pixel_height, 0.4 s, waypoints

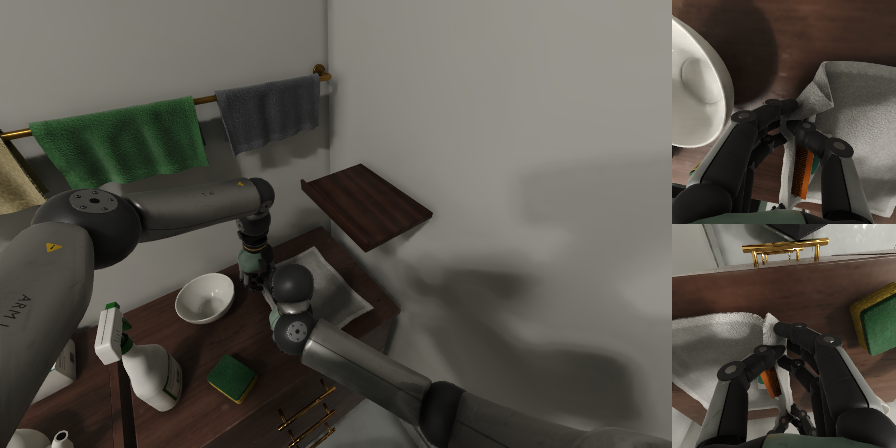R -107 646 309, -13 99 6, -83 -7 -56, 2, tips 0 -10 145, 23 -2 144, 0 9 148, -23 -3 145. L -224 648 471, -15 99 -2, 82 14 56, 2, tips 0 11 144, 23 6 144, 0 -9 147, -23 0 145. Base. Head -8 42. Camera 706, 0 67 74, 100 0 0

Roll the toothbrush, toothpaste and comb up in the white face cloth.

R293334063501501500498t500515493i500499500m500488496r500495498 L257279062501500499498t500487494i500502499m500510496r500503498 B500500500
